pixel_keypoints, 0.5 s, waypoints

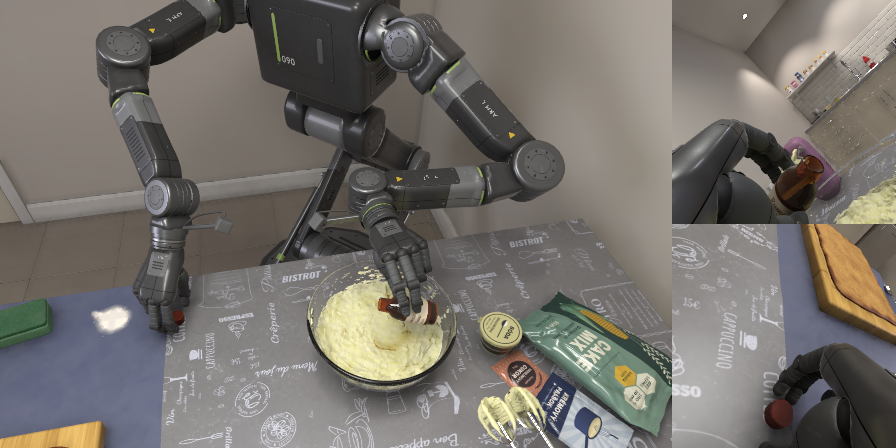R -294 167 934, 1 72 69, -24 67 -70, 43, tips 15 16 125, 24 74 126, 6 73 125, -10 40 66, -22 39 59. L 109 124 777, 30 95 -7, -10 10 99, 32, tips 16 -22 124, 24 -69 125, 6 -68 126, -10 -43 56, -22 -42 51. Camera 780, -1 -72 -69

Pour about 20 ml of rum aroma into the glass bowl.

R325569502348613500334650505t501503500i500501500m500500500r500500500l500500500 L542508503566616491570618510t502482496i499509498m500507498r500500500l500500500
